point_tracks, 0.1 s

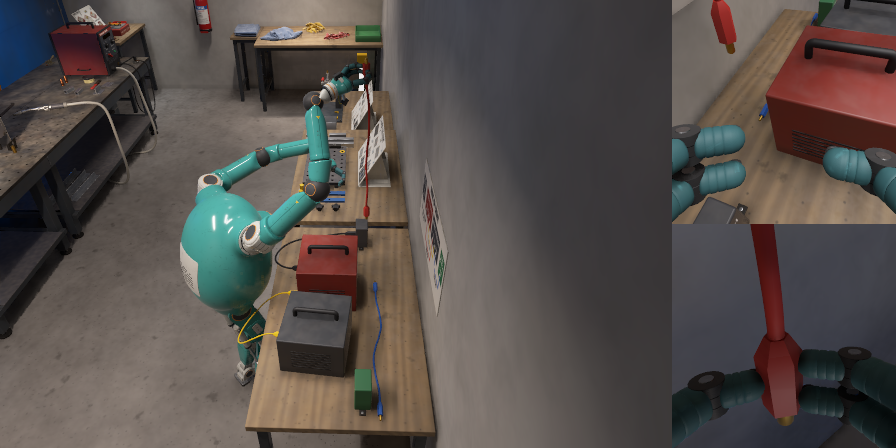R 109 -551 1708, 80 -56 23, -55 -52 65, 18, tips 0 -20 130, 12 15 132, -12 16 131. L -8 -168 2201, 31 90 -31, -95 27 -15, 43, tips 0 31 130, 12 -29 131, -12 -29 131. Base. Camera 1565, -1 -80 -60
0: (338.7, 84.9, 1.680)
1: (368.7, 69.9, 1.695)
2: (362.4, 66.6, 1.720)
3: (0.000, -0.020, 0.130)
4: (0.012, 0.015, 0.132)
5: (-0.012, 0.016, 0.131)
10: (325.5, 163.8, 2.238)
11: (326.8, 188.1, 2.196)
12: (339.9, 184.5, 2.205)
13: (0.000, 0.031, 0.130)
14: (0.012, -0.029, 0.131)
15: (-0.012, -0.029, 0.131)
base: (0.000, 0.000, 0.000)

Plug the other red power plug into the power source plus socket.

0: (336.1, 84.0, 1.687)
1: (364.2, 67.9, 1.709)
2: (360.3, 66.0, 1.723)
3: (0.000, 0.001, 0.115)
4: (0.012, -0.004, 0.119)
5: (-0.012, -0.003, 0.121)
10: (330.6, 167.9, 2.226)
11: (333.6, 190.5, 2.168)
12: (346.6, 186.9, 2.184)
13: (0.000, 0.031, 0.129)
14: (0.012, -0.030, 0.130)
15: (-0.012, -0.030, 0.131)
